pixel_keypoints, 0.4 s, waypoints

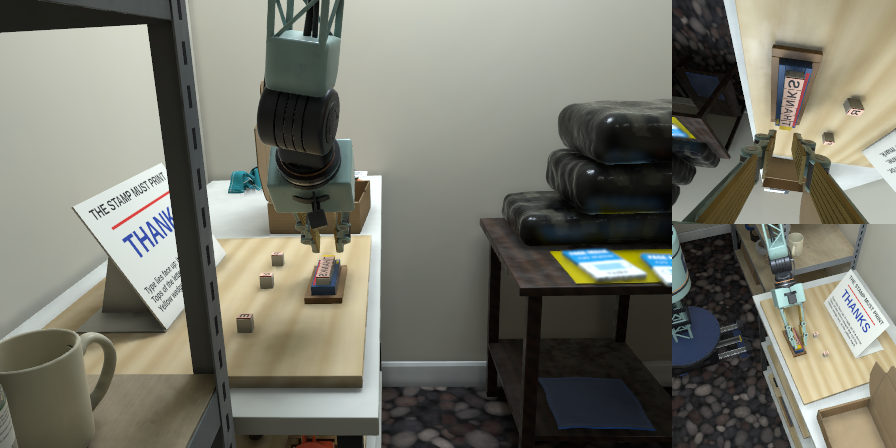R -16 26 1025, 9 47 88, -100 2 9, 30. Base. Camera 400, -5 -96 -28

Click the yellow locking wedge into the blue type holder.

R482472500496523502484523499 B500500500
